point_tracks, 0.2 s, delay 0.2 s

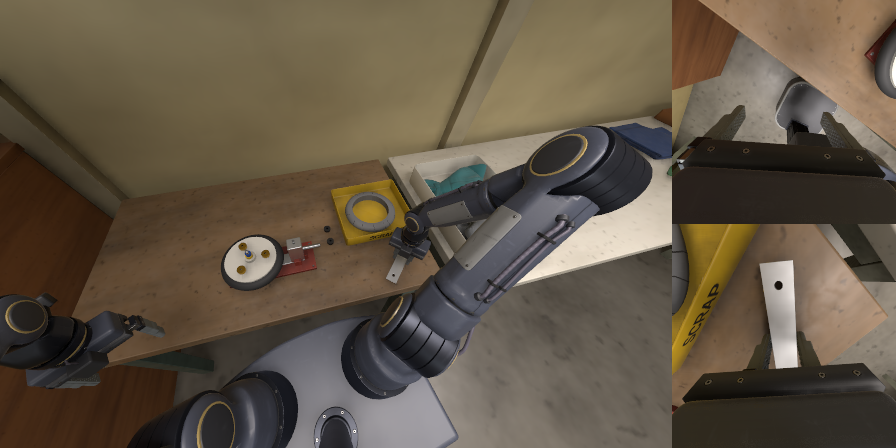R 226 116 767, 0 59 81, 86 42 -31, 35. L -419 261 449, 0 59 81, 73 -55 41, 110. Base. Camera 1508, 0 -59 -80
0: (410.4, 238.0, 0.670)
1: (393.4, 253.2, 0.776)
2: (408.7, 260.6, 0.759)
10: (68.7, 343.7, 0.352)
11: (159.9, 329.0, 0.475)
12: (87.8, 380.2, 0.423)
base: (0.000, 0.000, 0.000)

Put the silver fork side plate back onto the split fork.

0: (393.7, 225.6, 0.616)
1: (382.6, 247.0, 0.714)
2: (388.9, 248.0, 0.712)
10: (68.3, 344.0, 0.352)
11: (159.7, 329.2, 0.475)
12: (87.7, 380.5, 0.422)
